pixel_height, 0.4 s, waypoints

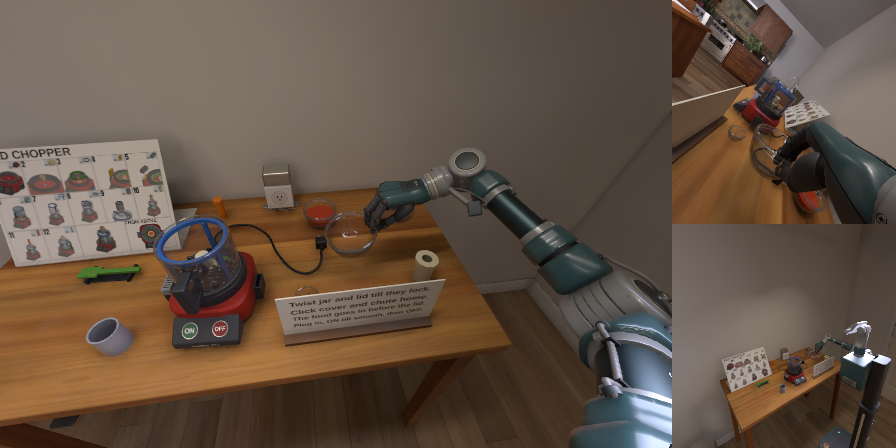R 90 409 444, -45 89 -2, -89 -44 -13, 0, tips 14 41 123, 23 53 125, 6 55 125, -10 43 56, -22 42 50. Base. Camera 557, 0 67 74, 100 0 0

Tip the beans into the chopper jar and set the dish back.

R383239103496496499501t509545469i495478489m498474482r500500500l500500500 B500500500
